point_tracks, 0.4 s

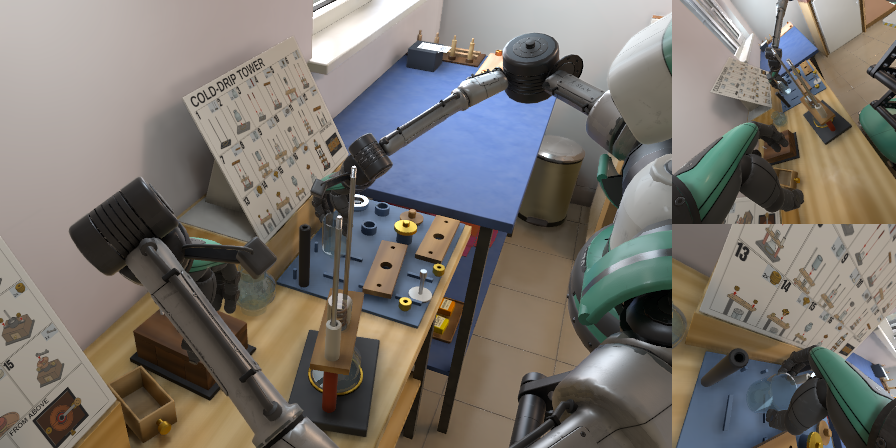R -2 -3 1217, 8 78 62, -61 -45 65, 49, tips 16 12 124, 24 77 126, 6 76 125, -10 43 56, -22 42 51. L -138 111 665, -4 83 55, -19 53 -82, 66, tips 15 -6 124, 24 -86 125, 6 -87 126, -10 -40 66, -21 -39 60. Base. Camera 1565, 4 -83 -55
0: (329.1, 171.5, 1.142)
1: (344.8, 229.3, 1.194)
2: (323.7, 213.7, 1.239)
3: (0.016, 0.012, 0.124)
4: (0.024, 0.077, 0.126)
5: (0.006, 0.076, 0.125)
6: (-0.010, 0.043, 0.056)
7: (-0.022, 0.042, 0.051)
10: (200.2, 233.6, 0.599)
11: (193.7, 351.4, 0.630)
12: (222.3, 299.1, 0.700)
13: (0.015, -0.006, 0.124)
14: (0.024, -0.086, 0.125)
15: (0.006, -0.087, 0.126)
16: (-0.010, -0.040, 0.066)
17: (-0.021, -0.039, 0.060)
base: (0.000, 0.000, 0.000)

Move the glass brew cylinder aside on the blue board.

0: (327.5, 178.4, 1.145)
1: (340.5, 233.8, 1.203)
2: (323.5, 221.5, 1.237)
3: (0.016, 0.028, 0.122)
4: (0.023, 0.069, 0.125)
5: (0.006, 0.067, 0.123)
10: (200.7, 233.6, 0.599)
11: (194.1, 351.4, 0.630)
12: (222.7, 299.0, 0.700)
14: (0.024, -0.087, 0.125)
